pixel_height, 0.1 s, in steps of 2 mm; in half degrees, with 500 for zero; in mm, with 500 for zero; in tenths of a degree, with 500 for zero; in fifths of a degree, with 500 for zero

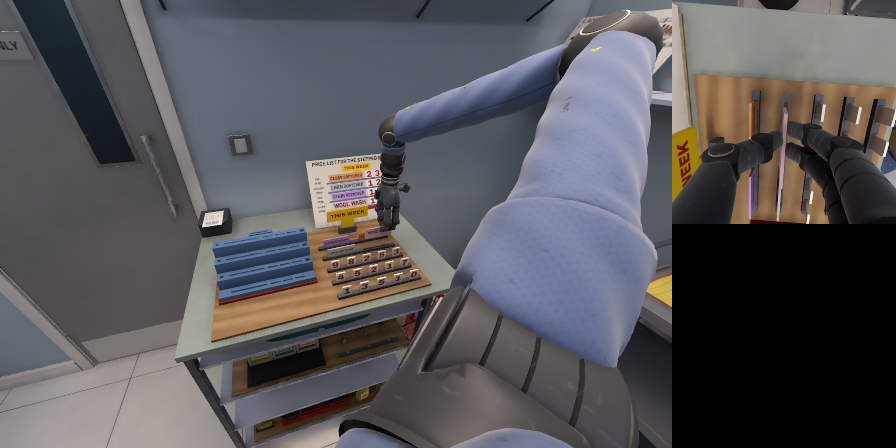R 179 543 805, 0 100 2, 30 2 -95, 0, tips 0 -11 175, 15 10 177, -15 10 177. Base. Head -51 33. Camera 1516, 0 56 83, 100 0 0

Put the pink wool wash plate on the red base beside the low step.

R378220501500500500501t500524487i500482491m500481491 B500500500
